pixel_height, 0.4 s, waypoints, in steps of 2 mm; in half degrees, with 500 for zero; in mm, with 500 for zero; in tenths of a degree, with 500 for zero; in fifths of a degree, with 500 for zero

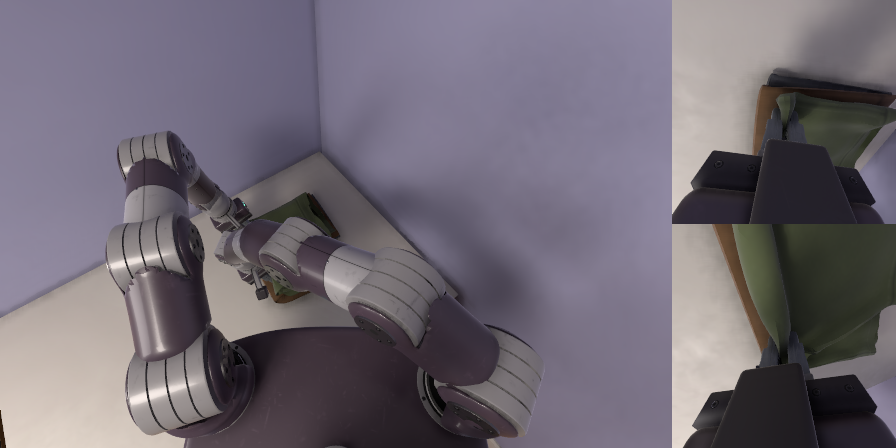R -172 828 352, 22 97 14, 81 -26 52, 15. L -266 830 498, 23 96 14, 81 -26 53, 11. Base. Head 0 58. Camera 1664, 0 85 53, 100 0 0

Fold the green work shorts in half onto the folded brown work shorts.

R273273419500500500494 L247228418500500500495 B500500500
